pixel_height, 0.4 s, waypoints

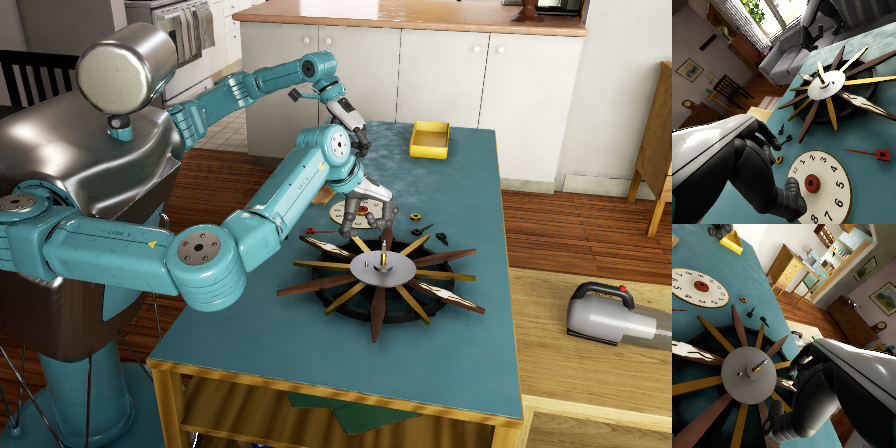R 65 515 933, -1 100 0, 88 1 47, 27, tips 16 18 106, 16 77 107, 6 43 74. L 34 495 1287, -1 100 1, -80 -1 60, 29, tips 16 -17 107, 16 -77 107, 7 -44 74. Base. Camera 655, 1 47 88, 100 -1 0

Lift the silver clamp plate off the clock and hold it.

R385233114500492499499t500500500i500499499m500501500 L347155160500501500499t500499500i501500501m500500500 B500500500
